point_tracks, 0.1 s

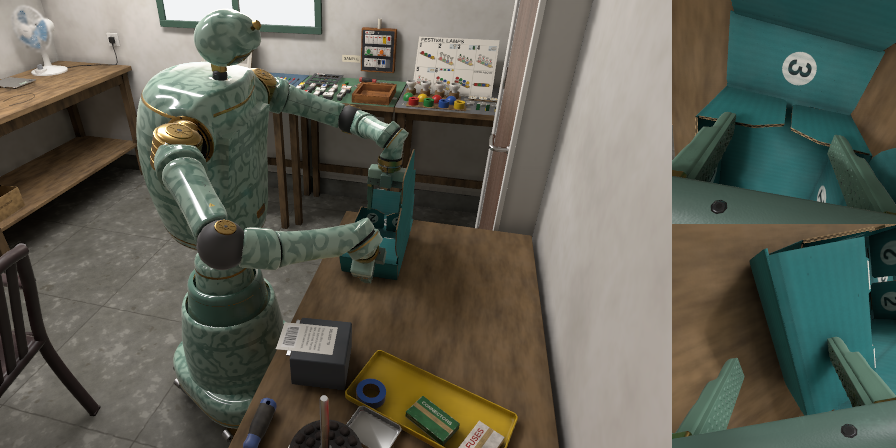R 86 100 1205, 17 33 93, 22 -93 29, 74. L 145 -50 1415, -5 90 44, 97 16 -21, 81. Base. Camera 794, 0 -85 -53
0: (363.9, 249.4, 1.093)
1: (365.4, 280.7, 1.191)
2: (372.7, 244.9, 1.219)
10: (388.2, 167.6, 1.362)
11: (401.3, 208.6, 1.404)
12: (367.4, 203.6, 1.426)
base: (0.000, 0.000, 0.000)

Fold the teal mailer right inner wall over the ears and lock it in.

0: (364.4, 250.0, 1.094)
1: (365.6, 281.5, 1.192)
2: (372.8, 245.8, 1.220)
10: (389.4, 170.8, 1.367)
11: (401.8, 211.7, 1.411)
12: (367.9, 206.1, 1.431)
